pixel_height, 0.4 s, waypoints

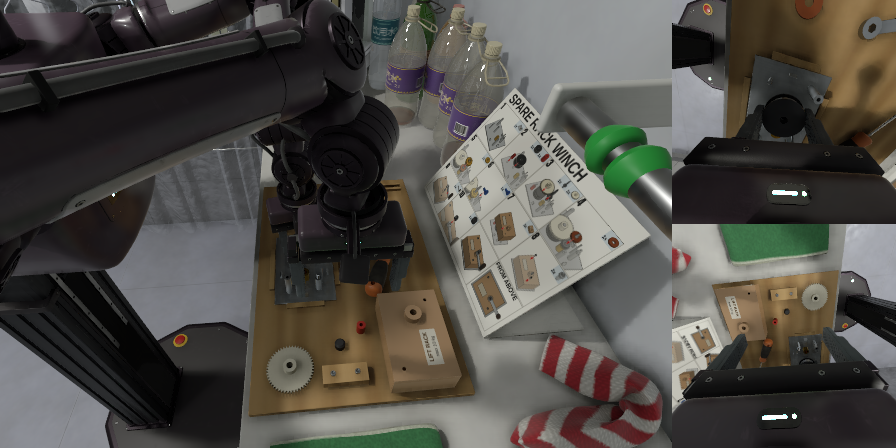R 16 392 273, 0 100 0, -100 0 -8, 110. L -67 567 487, 0 100 -1, 96 0 27, 56. Base. Camera 626, 0 72 69, 100 0 0

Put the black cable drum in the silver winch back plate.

R347282234 L302247049500500500490 B500500500
